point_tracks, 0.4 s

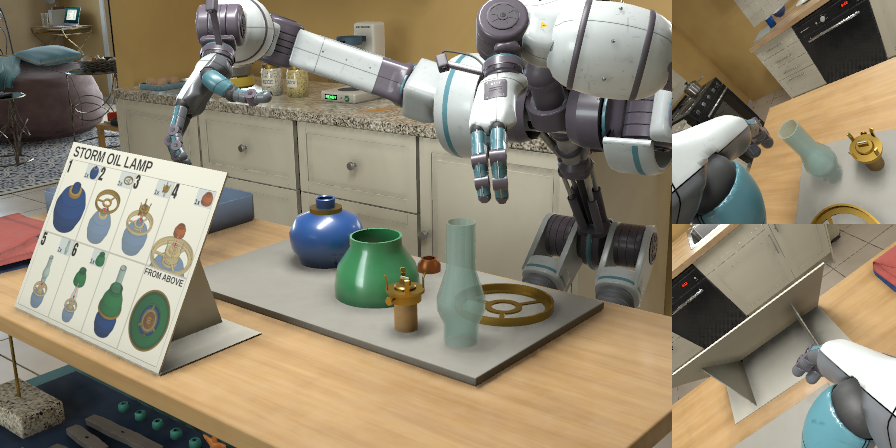R -192 -166 1622, 56 68 -48, -79 60 -7, 119, tips 22 -32 140, 30 147 141, 6 150 140. L 241 -56 1392, 13 96 24, 23 -26 94, 119, tips 21 38 135, 30 -154 136, 6 -153 137. Camera 1418, -4 -96 -28
0: (192.6, 87.2, 1.679)
1: (257.3, 105.2, 1.626)
2: (193.8, 152.4, 1.617)
3: (0.022, -0.032, 0.140)
4: (0.030, 0.147, 0.141)
5: (0.006, 0.150, 0.140)
10: (487.5, 107.1, 1.363)
11: (498.3, 176.1, 1.457)
12: (491.6, 197.1, 1.327)
13: (0.021, 0.038, 0.135)
14: (0.030, -0.154, 0.136)
15: (0.006, -0.153, 0.137)

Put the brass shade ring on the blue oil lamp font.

0: (230.6, 126.4, 1.769)
1: (295.6, 149.1, 1.734)
2: (231.9, 179.7, 1.680)
3: (0.022, -0.038, 0.138)
4: (0.030, 0.153, 0.137)
5: (0.006, 0.153, 0.139)
10: (489.4, 171.9, 1.400)
11: (498.3, 234.8, 1.495)
12: (502.5, 260.4, 1.362)
15: (0.006, -0.154, 0.137)
